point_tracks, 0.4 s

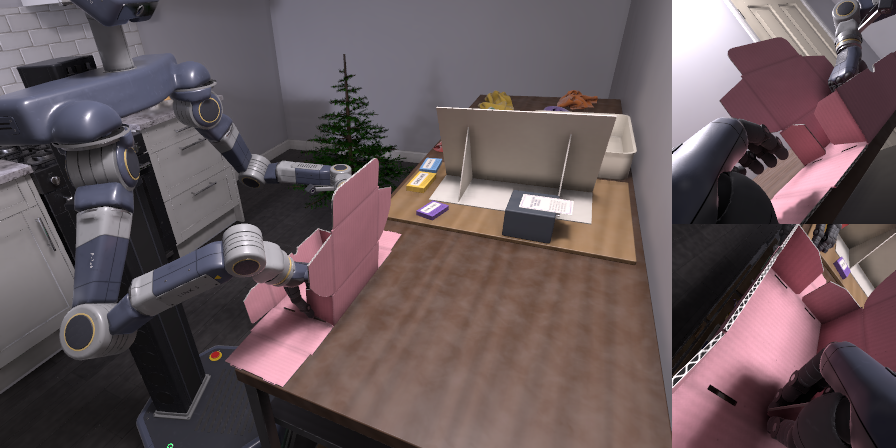R -48 173 858, 25 88 39, 55 -47 69, 0, tips 15 38 124, 20 50 125, 4 51 123, -13 50 121, -27 51 109. L 45 9 1117, 19 92 -34, -6 36 93, 70, tips 15 -4 125, 21 -89 125, 4 -90 125, -13 -90 122, -28 -90 109. Base. Camera 587, -8 -87 -49
0: (294.5, 257.6, 0.811)
1: (308.7, 310.7, 0.851)
2: (314.5, 304.8, 0.865)
3: (0.015, 0.038, 0.124)
4: (0.020, 0.050, 0.125)
5: (0.004, 0.051, 0.123)
6: (-0.013, 0.050, 0.121)
7: (-0.027, 0.051, 0.109)
10: (343.3, 186.2, 1.159)
11: (350.6, 232.1, 1.159)
12: (353.8, 220.2, 1.075)
13: (0.015, -0.004, 0.125)
14: (0.021, -0.089, 0.125)
15: (0.004, -0.090, 0.125)
16: (-0.013, -0.090, 0.122)
17: (-0.028, -0.090, 0.109)
base: (0.000, 0.000, 0.000)

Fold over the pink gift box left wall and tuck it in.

0: (296.2, 264.0, 0.818)
1: (309.2, 316.7, 0.858)
2: (314.8, 310.8, 0.872)
3: (0.017, 0.058, 0.116)
4: (0.020, 0.040, 0.120)
5: (0.004, 0.050, 0.123)
6: (-0.012, 0.049, 0.121)
10: (344.3, 164.3, 1.104)
11: (350.9, 212.6, 1.105)
12: (353.4, 198.5, 1.021)
13: (0.014, -0.004, 0.124)
16: (-0.013, -0.090, 0.121)
17: (-0.028, -0.092, 0.108)
